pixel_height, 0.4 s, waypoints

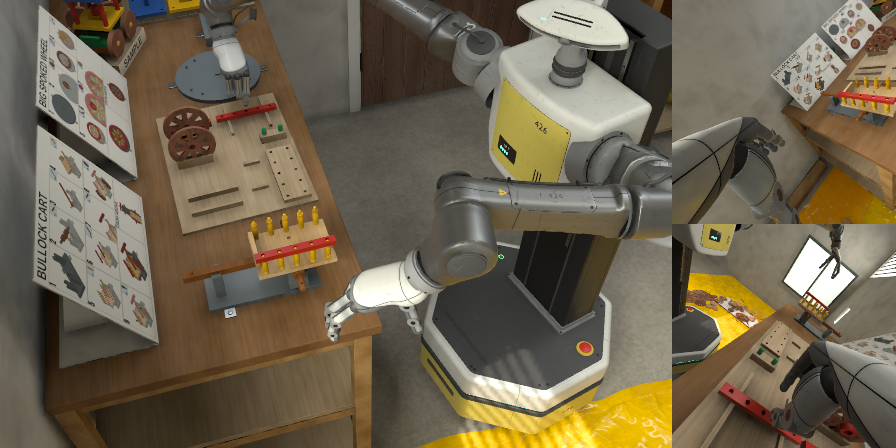R -273 1090 1427, 1 100 -5, 30 -5 -95, 14, tips 15 29 134, 17 72 136, 7 46 80, -11 44 71. L 32 880 593, 0 100 -1, 100 0 -5, 104, tips 9 10 133, 25 -112 135, 7 -113 135, -11 -113 131. Base. Camera 1174, -3 74 67, 100 3 0

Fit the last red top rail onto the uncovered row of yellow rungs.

R243099065501500500499t500500500i500500500m500500500r500500500 L376321293501500500500 B500500500
